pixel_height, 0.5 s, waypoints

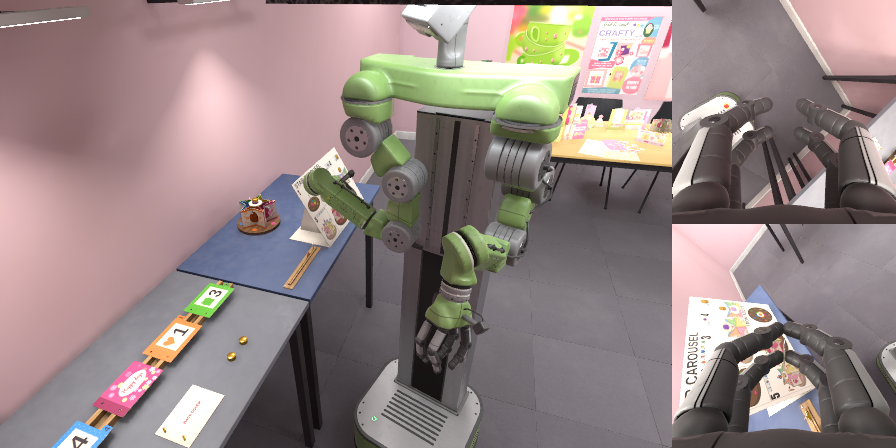R 10 695 1338, 37 56 74, 53 53 -66, 0, tips 18 -6 145, 18 7 146, -18 7 146, -18 -7 146. L 188 705 572, -17 94 -28, -86 -28 -42, 24, tips 19 20 147, 18 -20 146, -18 -20 146, -18 20 146. Base. Camera 952, -2 53 85, 100 4 0

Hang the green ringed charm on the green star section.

R346192258t500502499i500497499m500497499r500504499 L438359247500500500501t500500500i500500500m500500500r500500500 B489481492
